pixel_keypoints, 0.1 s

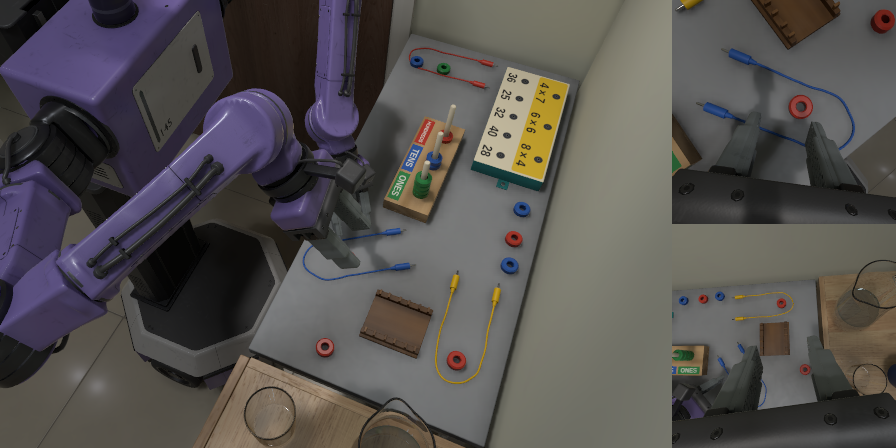R 20 21 717, 53 57 63, -27 82 -51, 48. L 29 -3 1068, 18 85 50, -93 31 -20, 48. Camera 974, 1 -53 -85

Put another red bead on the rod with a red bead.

R461437500521491500508557500 L501440492493532492527518489
